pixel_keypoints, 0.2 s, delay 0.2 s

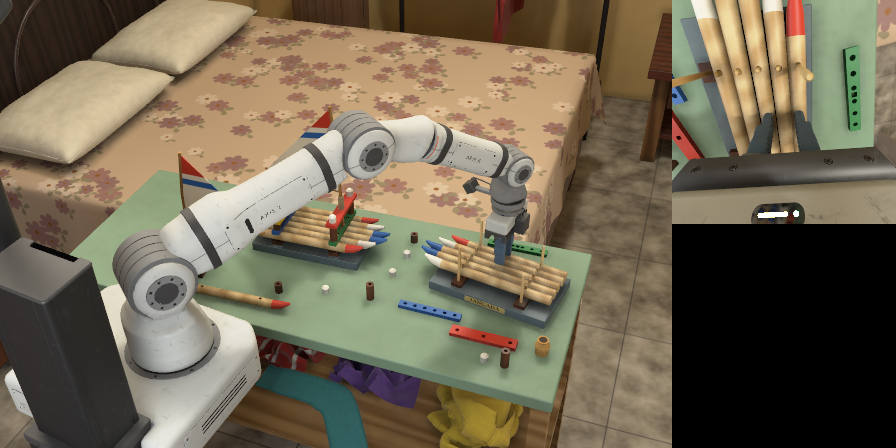R 356 65 1714, 5 80 60, 54 -52 66, 26. Camera 1154, -6 -80 -59

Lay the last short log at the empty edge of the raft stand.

R669469496660546497669529497
